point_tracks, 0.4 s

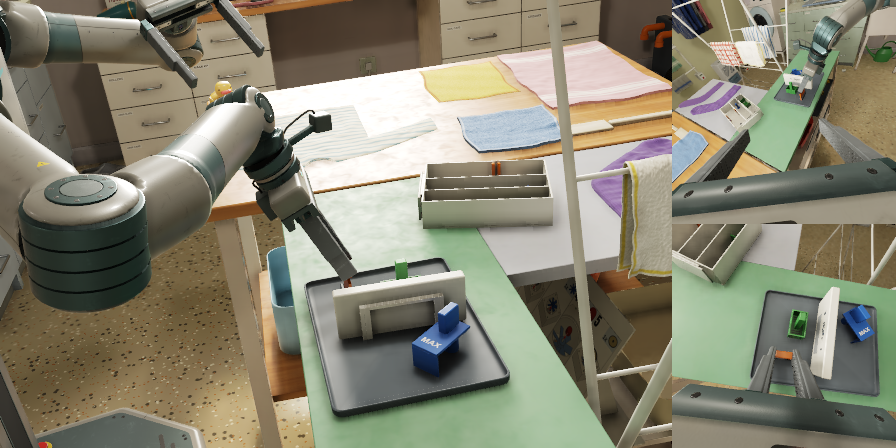R 10 55 1048, 51 72 47, 16 46 -87, 29. L -187 -271 1235, 63 75 -21, -73 48 -48, 128. Camera 627, -11 -87 -48
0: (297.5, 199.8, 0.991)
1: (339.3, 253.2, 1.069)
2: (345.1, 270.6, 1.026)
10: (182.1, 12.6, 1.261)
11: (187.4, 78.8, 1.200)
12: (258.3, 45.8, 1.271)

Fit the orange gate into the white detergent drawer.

0: (295.3, 177.0, 0.977)
1: (338.3, 234.5, 1.051)
2: (343.0, 247.9, 1.017)
10: (181.9, 12.7, 1.261)
11: (187.3, 78.8, 1.200)
12: (258.2, 45.8, 1.271)
